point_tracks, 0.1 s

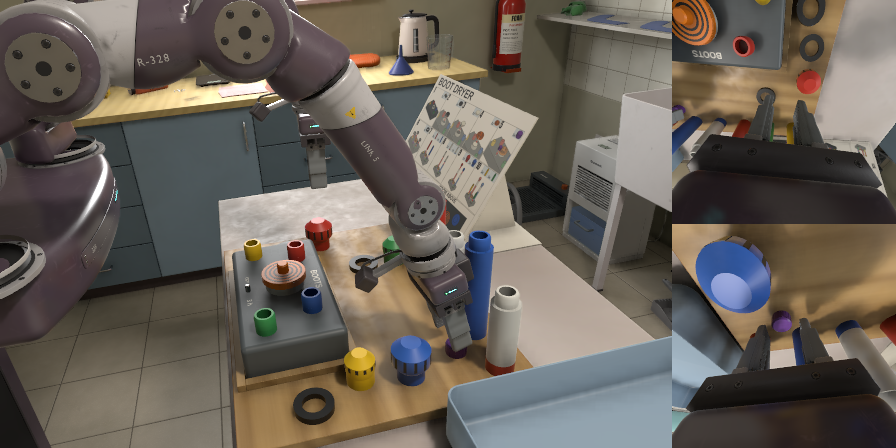R 163 148 728, 33 80 51, -27 -43 86, 43. L -33 -84 917, 7 89 46, -12 -45 89, 30. Base. Camera 538, -7 -89 -46
0: (430.7, 263.0, 0.667)
1: (461.2, 341.3, 0.701)
2: (440.3, 314.1, 0.755)
10: (310.5, 109.7, 0.862)
11: (315.4, 171.1, 0.939)
12: (317.9, 181.5, 0.894)
base: (0.000, 0.000, 0.000)

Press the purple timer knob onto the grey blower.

0: (431.1, 275.2, 0.673)
1: (461.3, 352.3, 0.706)
2: (440.7, 324.6, 0.761)
10: (310.6, 109.7, 0.861)
11: (315.4, 171.1, 0.939)
12: (317.9, 181.5, 0.894)
